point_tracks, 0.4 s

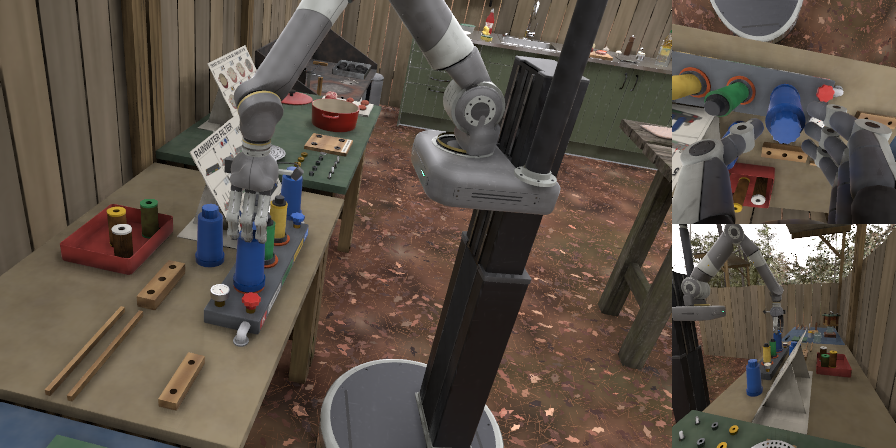R -189 0 1209, -12 87 48, -7 48 -88, 56, tips 0 -40 176, 30 38 178, 0 39 179, -30 38 178. Base. Camera 813, 12 -87 -48
0: (253.9, 174.7, 1.151)
1: (254.8, 215.4, 1.242)
2: (247.7, 231.5, 1.176)
3: (0.000, -0.040, 0.176)
4: (0.030, 0.038, 0.178)
5: (0.000, 0.039, 0.179)
6: (-0.030, 0.038, 0.178)
base: (0.000, 0.000, 0.000)

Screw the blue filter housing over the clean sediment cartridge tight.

0: (253.0, 174.7, 1.151)
1: (240.1, 216.3, 1.230)
2: (261.2, 230.3, 1.187)
3: (0.000, -0.041, 0.176)
